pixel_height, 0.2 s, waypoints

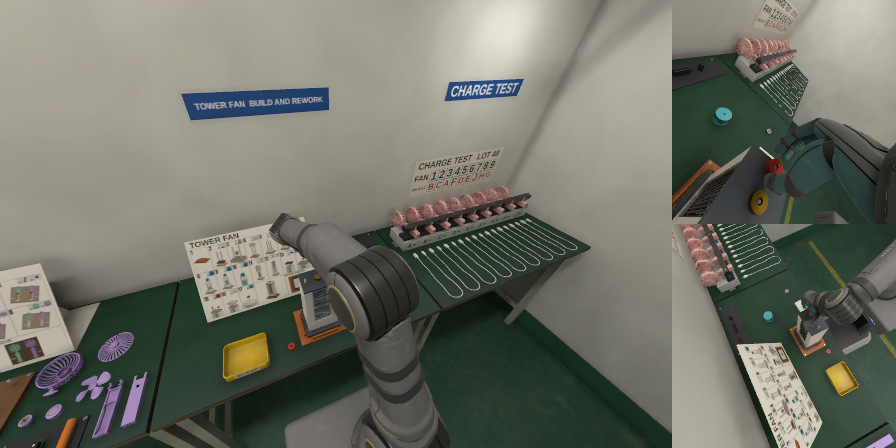R -20 516 458, 0 100 0, 96 0 29, 28, tips 12 19 104, 20 60 105, 5 59 105. Base. Camera 776, 0 60 80, 100 0 0

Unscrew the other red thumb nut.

R328269257500569500501t500501500i500499500m500500500 B500500500
